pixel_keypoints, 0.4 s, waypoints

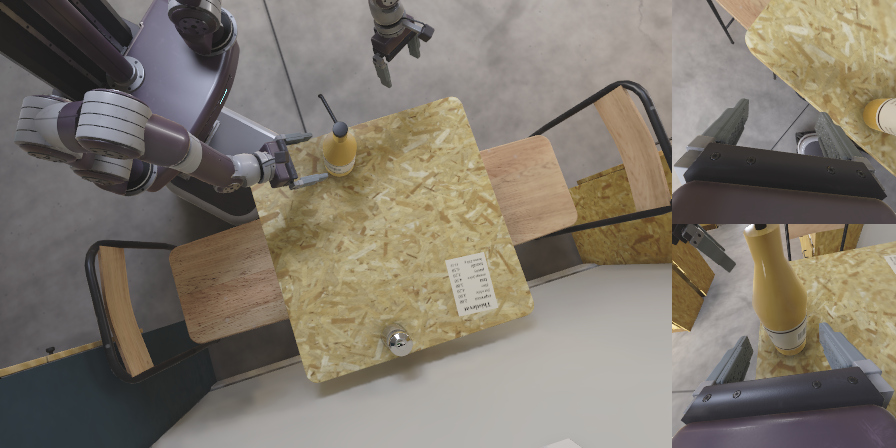R -54 -158 997, 79 -25 56, 36 93 -10, 94. L 158 -385 1026, 29 38 88, -68 73 -9, 94. Camera 1855, 0 -11 -99

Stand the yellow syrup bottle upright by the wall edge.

R467393512 L555207500
